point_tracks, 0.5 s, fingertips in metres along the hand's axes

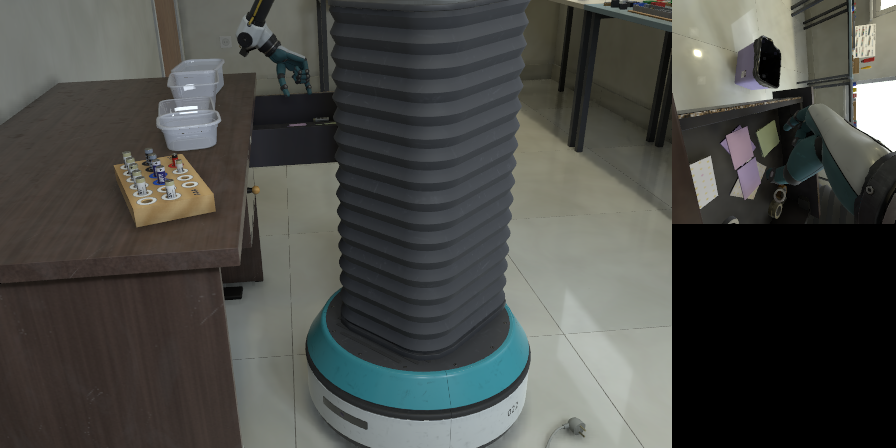R -113 -397 1910, 29 96 -3, 75 -21 62, 47, tips 15 4 125, 15 88 126, 6 43 74, -10 40 66, -21 39 60. Base. Camera 1141, -3 -91 -42
0: (285.7, 52.7, 1.914)
1: (288.4, 91.4, 1.889)
2: (306.0, 89.7, 1.931)
3 thumb: (0.015, 0.004, 0.125)
4 index: (0.015, 0.088, 0.126)
5 middle: (0.006, 0.043, 0.074)
6 ring: (-0.010, 0.040, 0.066)
7 little: (-0.021, 0.039, 0.060)
base: (0.000, 0.000, 0.000)

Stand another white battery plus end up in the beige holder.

0: (284.0, 64.9, 1.925)
1: (306.4, 86.8, 1.863)
2: (312.0, 93.7, 1.917)
3 thumb: (0.015, 0.013, 0.125)
4 index: (0.015, 0.081, 0.126)
6 ring: (-0.010, 0.040, 0.065)
7 little: (-0.021, 0.039, 0.059)
